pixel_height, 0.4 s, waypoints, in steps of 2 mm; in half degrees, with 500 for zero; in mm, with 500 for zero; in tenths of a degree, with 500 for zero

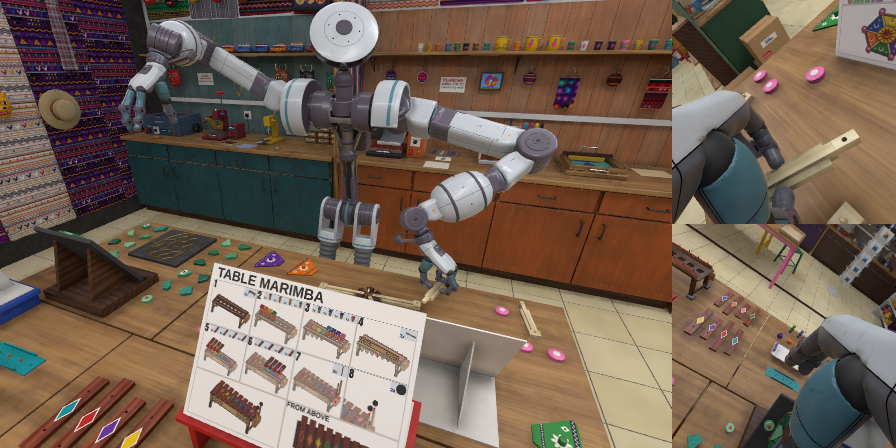R -549 157 1056, 0 100 0, -37 0 -93, 119, tips 21 -14 152, 30 130 154, 6 130 155. L 336 671 910, 1 100 -1, -79 1 61, 10, tips 24 -35 133, 26 -78 135, 9 -54 83. Base. Camera 1536, 0 43 90, 100 -1 0

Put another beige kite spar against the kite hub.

R154121689t500500500 L403276432501514500490t501493497i501507497m500498496
